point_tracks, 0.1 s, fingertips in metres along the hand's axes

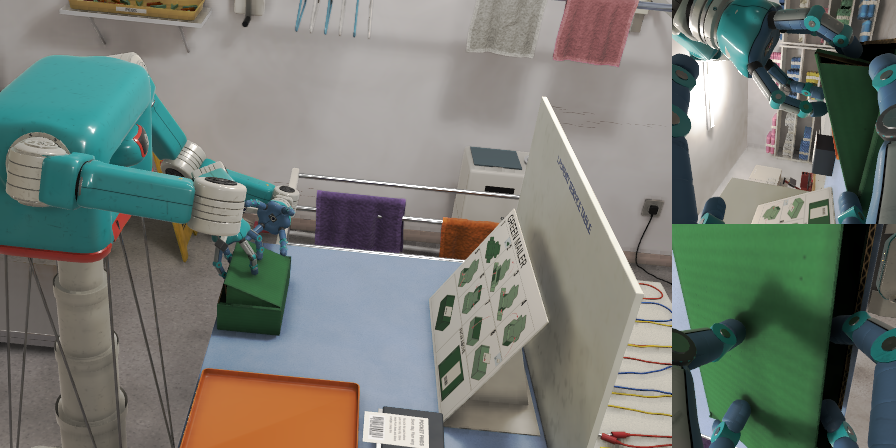R -205 92 1827, 26 85 46, -65 -20 73, 70, tips 0 -41 123, 43 0 123, 0 43 123, -43 0 123. L -161 11 1918, -14 32 -94, -81 51 29, 126, tips 0 73 123, 73 0 123, 0 -73 123, -69 0 126. Base. Camera 1087, 9 -87 -49
0: (224.9, 218.2, 1.771)
1: (254.0, 269.3, 1.794)
2: (230.8, 259.6, 1.860)
3 thumb: (0.000, -0.041, 0.123)
4 index: (0.043, 0.000, 0.123)
5 middle: (0.000, 0.043, 0.123)
6 ring: (-0.043, 0.000, 0.123)
10: (276.0, 212.1, 2.031)
11: (241.0, 243.5, 1.939)
12: (290.5, 211.6, 1.897)
13 thumb: (0.000, 0.073, 0.123)
14 index: (0.073, 0.000, 0.123)
15 middle: (0.000, -0.073, 0.123)
16 ring: (-0.069, 0.000, 0.126)
base: (0.000, 0.000, 0.000)

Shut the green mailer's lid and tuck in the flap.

0: (225.9, 219.0, 1.772)
1: (254.9, 270.1, 1.794)
2: (231.7, 260.4, 1.860)
4 index: (0.042, 0.000, 0.123)
5 middle: (0.000, 0.042, 0.123)
6 ring: (-0.041, 0.000, 0.123)
10: (276.1, 214.7, 2.033)
11: (240.8, 246.1, 1.942)
12: (291.1, 215.8, 1.900)
13 thumb: (0.000, 0.072, 0.123)
16 ring: (-0.101, 0.000, 0.103)
